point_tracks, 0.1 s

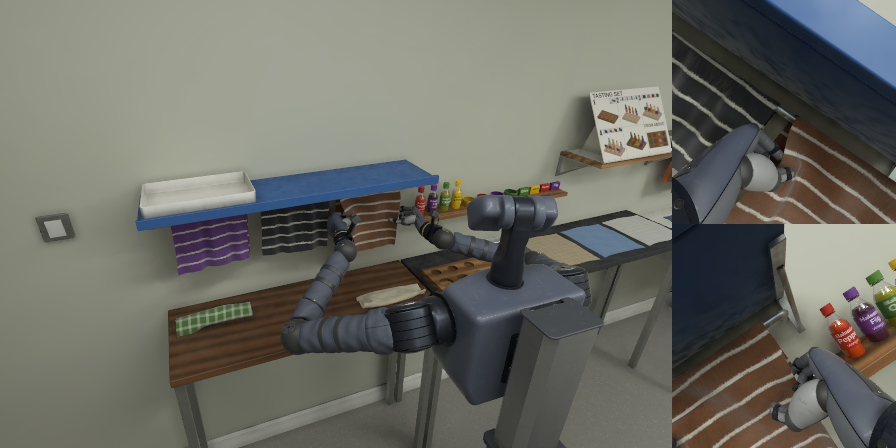R 215 -32 1560, -93 -1 36, 27 -69 68, 17, tips 15 25 124, 15 69 125, 7 43 74, -10 40 66, -21 39 60. L 46 -29 1478, 49 -26 83, 81 49 -32, 0, tips 15 -41 125, 17 -54 126, 6 -45 63, -10 -43 56, -22 -42 51. Base. Camera 1816, -1 -89 -45
0: (423.9, 214.6, 1.517)
1: (391.0, 217.8, 1.548)
2: (392.7, 211.4, 1.572)
3: (0.015, 0.025, 0.124)
4: (0.015, 0.069, 0.125)
5: (0.007, 0.043, 0.074)
6: (-0.010, 0.040, 0.066)
7: (-0.021, 0.039, 0.060)
10: (331.2, 223.6, 1.378)
11: (350.1, 216.3, 1.475)
12: (345.6, 213.6, 1.481)
13: (0.015, -0.041, 0.125)
14: (0.017, -0.054, 0.126)
15: (0.006, -0.045, 0.063)
16: (-0.010, -0.043, 0.056)
17: (-0.022, -0.042, 0.051)
base: (0.000, 0.000, 0.000)

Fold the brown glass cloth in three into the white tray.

0: (423.9, 214.6, 1.517)
1: (391.0, 217.8, 1.548)
2: (392.7, 211.3, 1.572)
5: (0.006, 0.043, 0.074)
10: (331.2, 223.6, 1.378)
11: (350.2, 216.3, 1.475)
12: (345.6, 213.5, 1.482)
13: (0.016, -0.053, 0.121)
14: (0.019, -0.041, 0.121)
17: (-0.021, -0.042, 0.051)
